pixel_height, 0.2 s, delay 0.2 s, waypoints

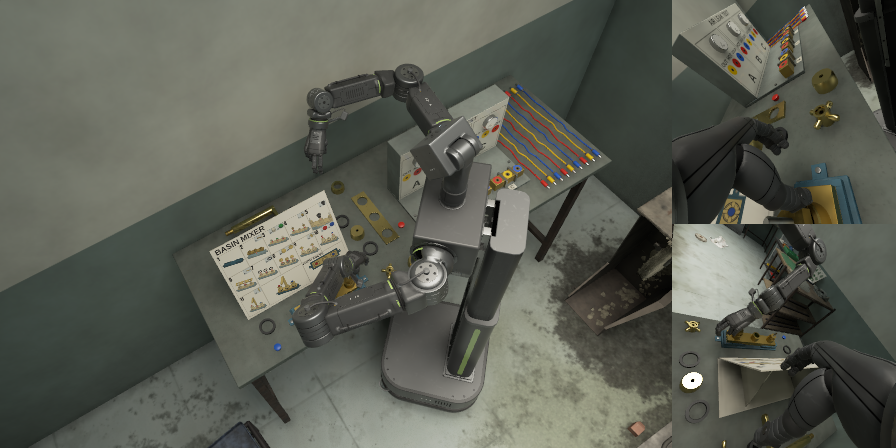R -154 1350 1068, 0 100 0, -24 0 -97, 70, tips 12 -2 105, 20 80 105, 5 80 105, -8 34 56, -18 33 49. L -50 1616 800, 0 100 0, -53 0 -85, 53, tips 17 -9 105, 20 -75 105, 5 -75 105, -8 -34 55, -18 -33 50. Base. Camera 1692, -7 85 52, 100 8 0

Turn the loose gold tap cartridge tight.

R321160341500500499501t500499500i500500500m500501500r500501499l500500500 L350272076500465500510t498510499m500500500l500500499 B500500500
